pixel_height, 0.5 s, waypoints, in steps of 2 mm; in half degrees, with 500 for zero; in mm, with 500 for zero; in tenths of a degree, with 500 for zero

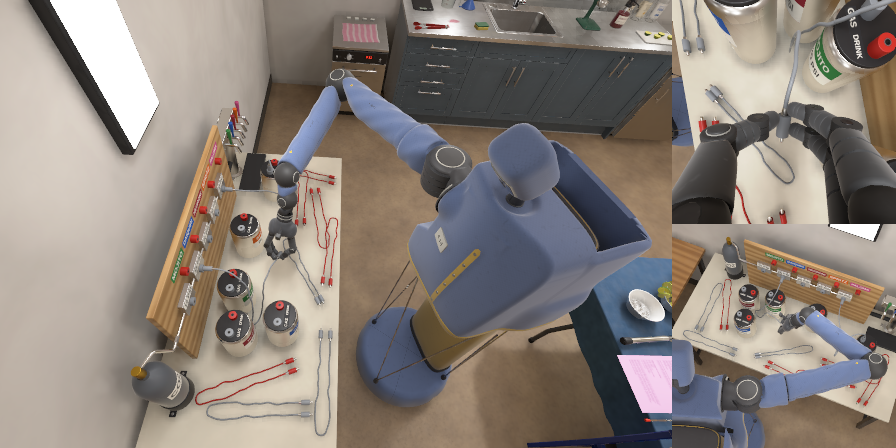R -161 1242 700, -15 92 -37, -97 -6 25, 9, tips 0 -17 176, 15 13 178, -15 16 178. Base. Camera 1460, 5 82 57, 100 -6 0

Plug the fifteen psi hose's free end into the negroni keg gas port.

R257288127447515539491t500524489i500481492m500480492 B500500500
